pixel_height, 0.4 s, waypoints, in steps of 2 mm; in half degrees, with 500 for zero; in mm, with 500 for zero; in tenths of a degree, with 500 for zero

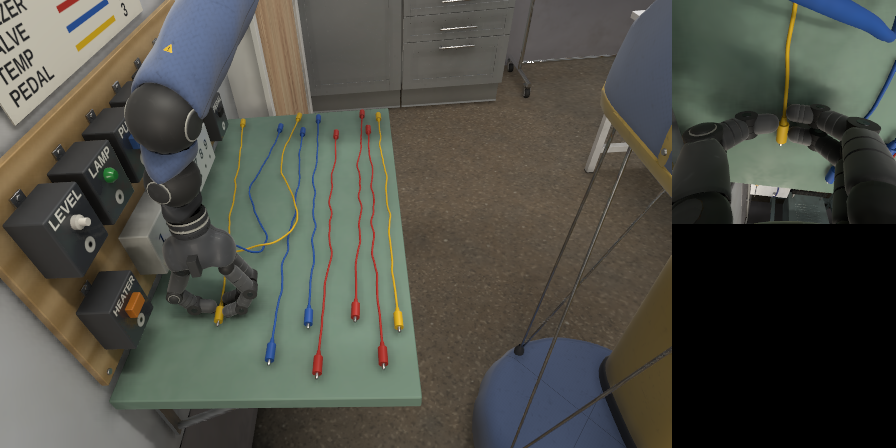R -258 607 462, 1 99 -11, 100 0 10, 9, tips 0 -18 159, 15 12 159, -15 16 161. Base. Camera 1410, -6 67 74, 100 9 0

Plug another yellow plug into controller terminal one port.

R221308401500500500498t500499500i500494501m500501500 B500500500
